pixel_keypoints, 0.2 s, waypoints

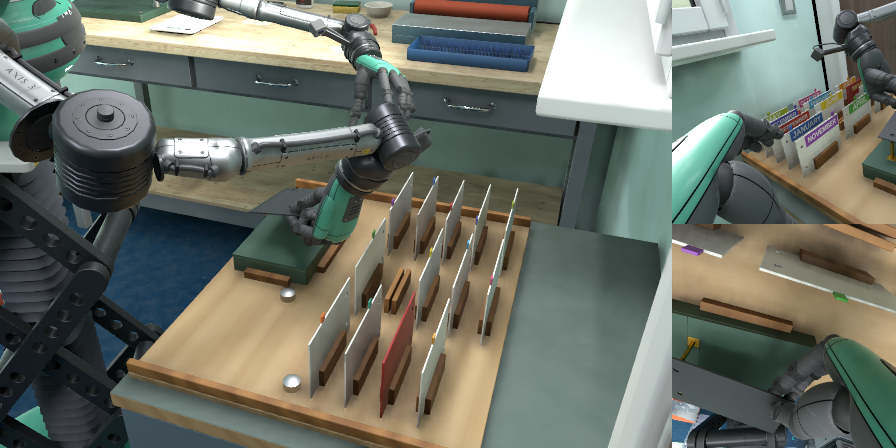R -55 -17 945, -75 -4 66, 13 97 22, 0, tips 15 41 124, 24 53 126, 6 54 125, -10 43 56, -22 42 51. L 66 -193 1177, -10 99 -12, -58 4 81, 96, tips 15 12 123, 21 -106 124, 4 -106 125, -13 -107 122, -28 -104 102. Base. Camera 580, 0 -86 -52

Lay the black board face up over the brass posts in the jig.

R524491504461475504463495504t503523490i496486494m500491495r500500500l500500500 L542247500
